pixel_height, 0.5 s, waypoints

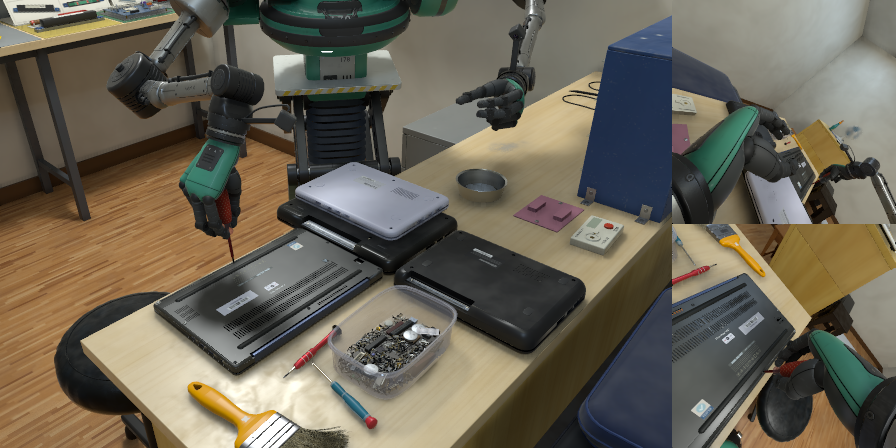R -188 495 830, 5 99 16, -54 17 -83, 10, tips 16 33 124, 24 58 125, 6 56 125, -10 43 56, -22 42 51. L 239 377 1042, -89 2 -46, -46 3 89, 42, tips 15 -18 124, 23 -75 126, 6 -75 125, -10 -40 66, -21 -39 60. Base. Camera 584, -1 51 86, 100 2 0

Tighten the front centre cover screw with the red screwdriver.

R225226086500515500491t502516495i498491497m500498499r500500500l500500500 L473103207500500500501t500500500i500500500m500500500r500500500l500500500
